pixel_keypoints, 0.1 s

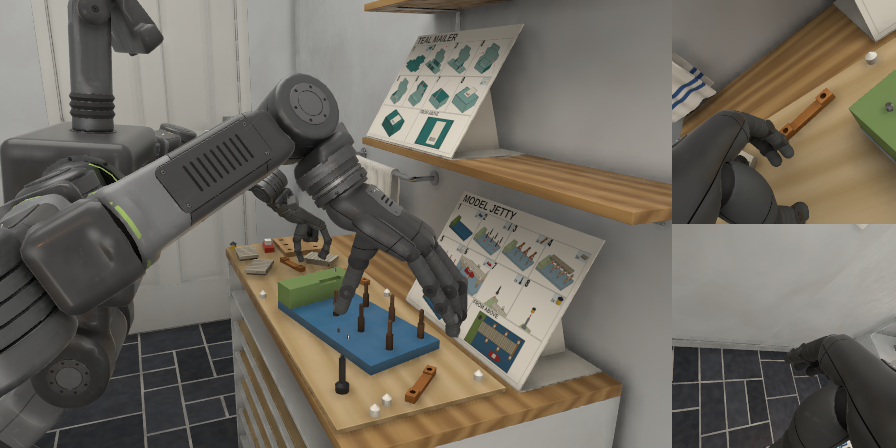R 63 90 564, 0 96 28, 97 7 -24, 96, tips 15 -12 123, 21 106 124, 4 106 125, -13 107 122, -28 104 102. L -63 81 1390, 0 96 28, -88 13 -45, 45, tips 15 -17 124, 24 -77 125, 6 -76 125, -10 -40 66, -21 -39 60. Base. Camera 1295, 0 -96 -27

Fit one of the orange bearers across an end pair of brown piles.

R562461500505617500614635500 L466483543456551539478543545t500500500i500501500m500501500r500500500l500500499 B500500500
